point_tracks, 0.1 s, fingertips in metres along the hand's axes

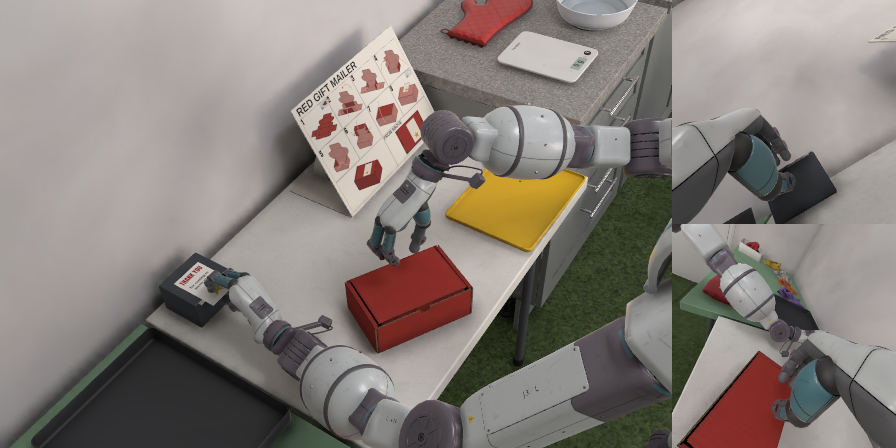R 135 53 1615, 7 72 69, -87 39 -31, 30, tips 21 33 153, 30 83 154, 6 83 155. L -236 144 1699, -63 -2 78, 43 83 37, 22, tips 22 -37 153, 30 -79 155, 6 -80 154. Base. Camera 1338, -8 -72 -69
0: (401.3, 205.9, 1.531)
1: (412.9, 244.6, 1.622)
2: (391.7, 254.7, 1.607)
3 thumb: (0.021, 0.033, 0.153)
4 index: (0.030, 0.083, 0.154)
5 middle: (0.006, 0.083, 0.155)
10: (254.6, 296.7, 1.606)
11: (228.0, 299.1, 1.707)
12: (218.6, 283.4, 1.691)
13 thumb: (0.022, -0.037, 0.153)
14 index: (0.030, -0.079, 0.155)
15 middle: (0.006, -0.080, 0.154)
base: (0.000, 0.000, 0.000)

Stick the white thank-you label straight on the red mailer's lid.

0: (401.4, 205.9, 1.531)
1: (412.9, 244.6, 1.622)
2: (391.7, 254.7, 1.607)
3 thumb: (0.022, 0.033, 0.154)
4 index: (0.030, 0.084, 0.155)
5 middle: (0.006, 0.084, 0.155)
10: (254.6, 296.9, 1.605)
11: (227.5, 298.5, 1.705)
12: (219.1, 284.6, 1.692)
13 thumb: (0.022, -0.040, 0.153)
14 index: (0.030, -0.075, 0.155)
15 middle: (0.006, -0.076, 0.154)
